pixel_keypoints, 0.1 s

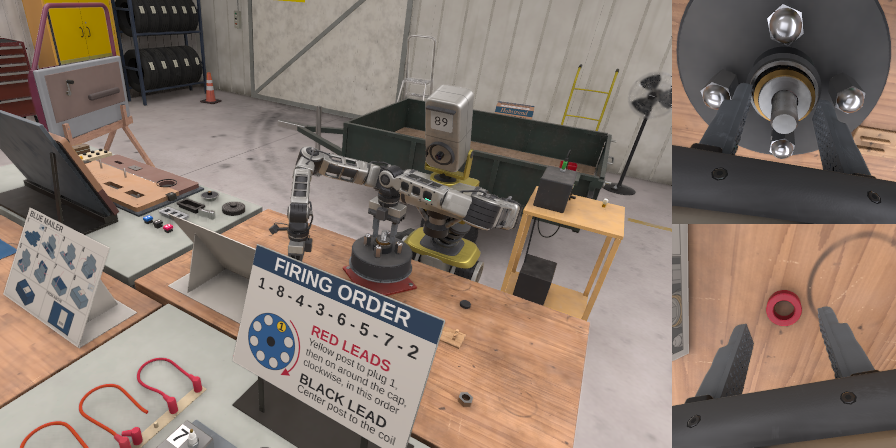R -127 149 1431, -6 88 47, 7 -47 88, 55. L 157 40 1411, -6 88 48, 83 31 -47, 51. Base. Camera 865, 6 -88 -47

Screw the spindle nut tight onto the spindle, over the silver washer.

R462518500 L553456487558512488538502488 B500500500
